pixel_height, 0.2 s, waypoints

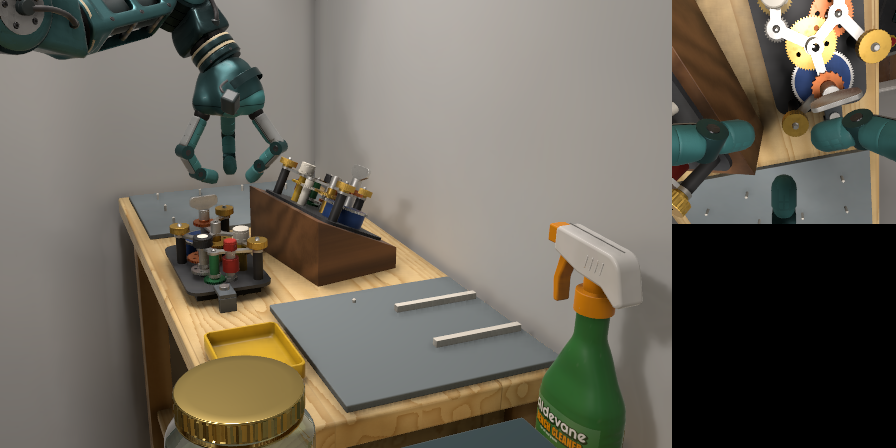R -139 270 972, 0 100 0, -94 0 35, 43, tips 0 -30 137, 25 14 137, -26 15 137. Base. Camera 379, 0 32 95, 100 -1 0

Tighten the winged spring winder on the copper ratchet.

R223181109500487500489t500503500i495497500m505497499 B500500500
